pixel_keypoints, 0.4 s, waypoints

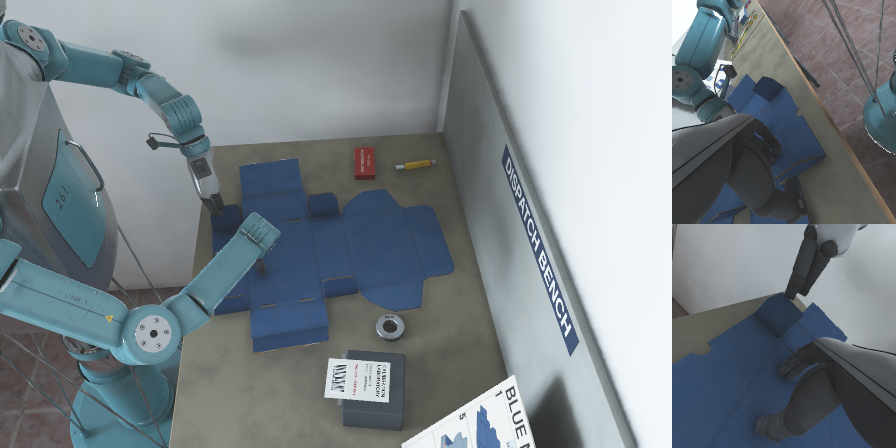R -170 70 1298, 4 64 76, -13 -76 64, 64, tips 16 6 124, 21 85 125, 5 85 125. L -275 -49 1309, 13 46 88, -36 -81 47, 26, tips 16 -18 107, 16 -75 108, 6 -43 74. Base. Camera 1046, -3 -65 -76

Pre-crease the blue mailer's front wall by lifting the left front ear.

R418500508427575504425529509t500502500i500503500m500502501 L366432510381463507385482510t501495500i501505500m500500501 B500500500
